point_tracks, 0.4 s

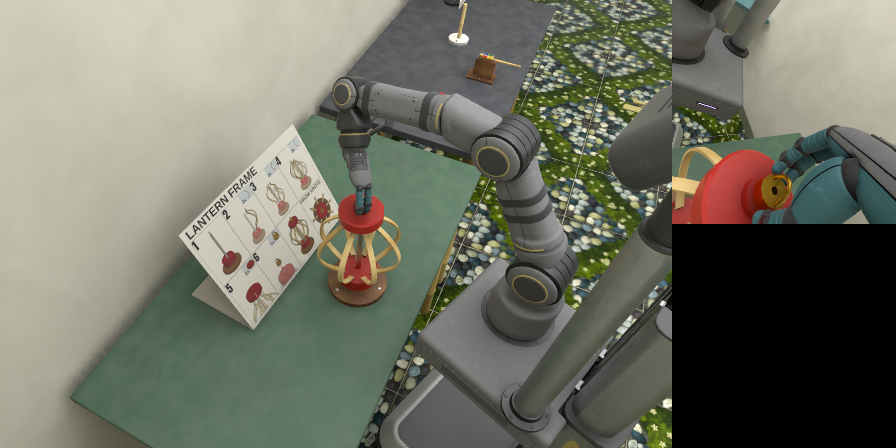R 52 -48 1033, 0 65 76, 7 76 -64, 34, tips 13 16 105, 20 63 105, 5 63 105. Base. Camera 1066, 0 -64 -77
0: (362.7, 156.4, 0.941)
1: (358.6, 190.3, 1.050)
2: (361.4, 209.3, 1.016)
3: (0.013, 0.016, 0.105)
4: (0.020, 0.063, 0.105)
5: (0.005, 0.063, 0.105)
base: (0.000, 0.000, 0.000)

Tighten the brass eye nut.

0: (363.3, 156.1, 0.941)
1: (358.6, 190.1, 1.050)
2: (363.1, 209.2, 1.015)
3: (0.012, 0.017, 0.105)
